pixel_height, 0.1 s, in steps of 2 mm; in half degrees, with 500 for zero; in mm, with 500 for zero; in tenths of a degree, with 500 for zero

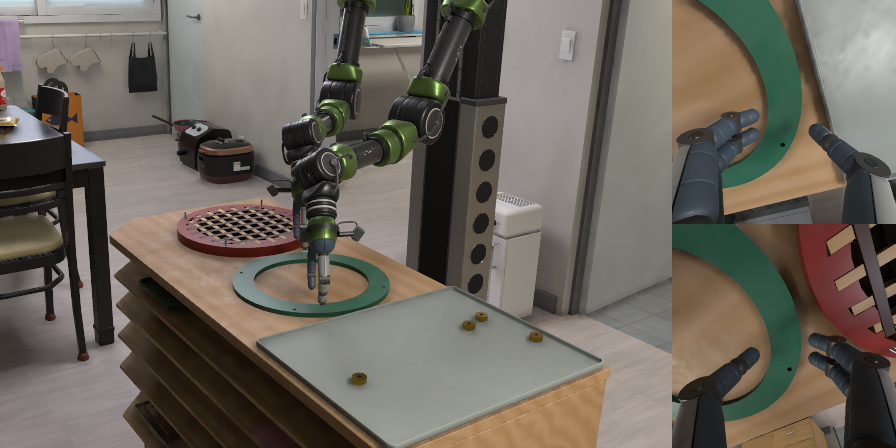R -56 630 1766, 0 100 0, -15 0 99, 53, tips 0 -36 146, 12 35 147, -12 34 147. L -12 635 1477, 0 100 0, 14 1 -99, 54, tips 0 36 145, 12 -35 146, -12 -35 147. Base. Camera 1527, 1 32 95, 100 -3 0

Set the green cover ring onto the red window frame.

R303245437500500500501t500500500i500501500m500500500 L319302431501500500501t500499500i500500501m500500500 B500500500
